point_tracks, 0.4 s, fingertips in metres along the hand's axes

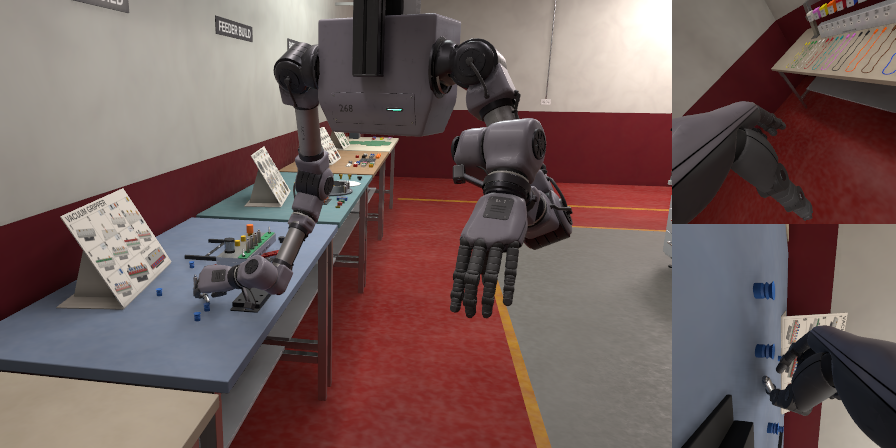R -369 200 1604, -35 37 86, -94 -13 -33, 12, tips 15 27 125, 22 66 126, 5 43 74, -11 40 66, -27 38 60. L 196 94 784, -1 97 24, 50 -21 84, 96, tips 15 12 123, 26 -105 124, 5 -106 125, -16 -106 122, -40 -102 103. Base. Camera 615, 1 -97 -24
0: (213.2, 281.0, 1.501)
1: (211.9, 293.5, 1.609)
2: (200.4, 292.4, 1.598)
3 thumb: (0.015, 0.027, 0.125)
4 index: (0.022, 0.066, 0.126)
5 middle: (0.005, 0.043, 0.074)
6 ring: (-0.011, 0.040, 0.066)
7 little: (-0.027, 0.038, 0.060)
10: (481.7, 206.7, 0.755)
11: (486.7, 278.6, 0.833)
12: (462.7, 304.1, 0.735)
13 thumb: (0.015, 0.012, 0.123)
14 index: (0.026, -0.105, 0.124)
15 middle: (0.005, -0.106, 0.125)
16 ring: (-0.016, -0.106, 0.122)
17 little: (-0.040, -0.102, 0.103)
base: (0.000, 0.000, 0.000)

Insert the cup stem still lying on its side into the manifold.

0: (211.6, 283.2, 1.524)
1: (210.2, 295.4, 1.632)
2: (199.1, 294.4, 1.621)
3 thumb: (0.015, 0.028, 0.125)
4 index: (0.022, 0.066, 0.125)
5 middle: (0.005, 0.044, 0.074)
6 ring: (-0.011, 0.040, 0.067)
10: (481.6, 206.7, 0.755)
11: (486.7, 278.6, 0.833)
12: (462.7, 304.1, 0.735)
